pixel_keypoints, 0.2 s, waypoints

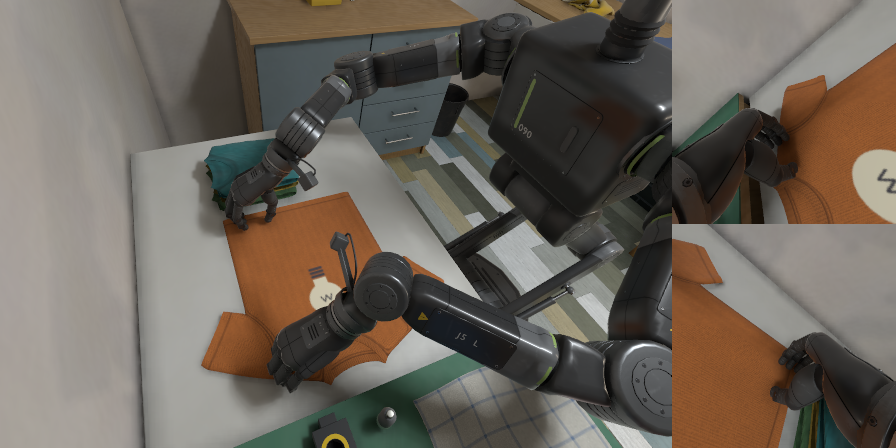R -173 -8 750, -8 64 76, -92 24 -30, 36, tips 14 21 125, 21 72 126, 4 73 125, -12 73 122, -28 75 109. L -56 218 572, -9 64 76, 92 -24 31, 36, tips 15 -21 124, 21 -72 126, 4 -72 125, -12 -73 122, -28 -75 109. Base. Camera 1364, 7 -64 -77

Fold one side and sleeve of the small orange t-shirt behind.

R415435507434491507406501504t500500500i500500500m500500500r500500500l500500500 L467651510482687509448706506t500499500i500500500m500500500r500500500l500500500 B500500500
